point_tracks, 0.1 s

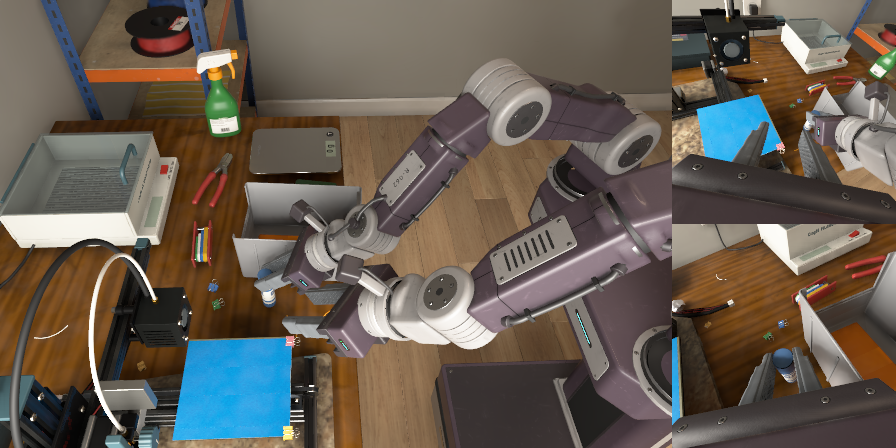R -125 95 936, -68 33 65, 26 -72 64, 26. L -43 119 716, -64 14 76, 54 -63 56, 44. Camera 849, 1 -67 -75
0: (309.1, 256.4, 0.859)
1: (261.3, 286.0, 0.922)
2: (270.1, 266.0, 0.951)
10: (362.8, 308.3, 0.624)
11: (317.1, 293.1, 0.734)
12: (290.4, 326.5, 0.697)

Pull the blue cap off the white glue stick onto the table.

0: (308.8, 251.3, 0.849)
1: (261.7, 278.9, 0.916)
2: (268.4, 263.9, 0.938)
10: (362.9, 308.2, 0.624)
11: (317.1, 293.1, 0.734)
12: (290.5, 326.5, 0.697)
